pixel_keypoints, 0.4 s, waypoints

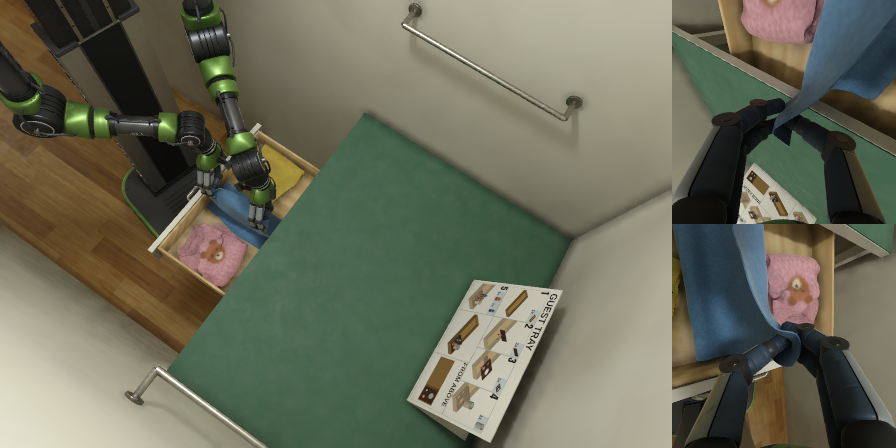R -377 -98 1398, -8 84 53, -39 47 -79, 0, tips 0 -2 144, 12 5 147, -12 4 148. L -221 3 1376, -8 84 53, 38 -46 80, 0, tips 0 5 142, 12 -7 145, -12 -5 145. Base. Camera 2170, 9 -33 -94

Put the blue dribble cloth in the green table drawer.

R368422517372471519368475519t500524485i500478488m500478488 L418472517421519519417524520t500483490i500515493m500514493 B500500500
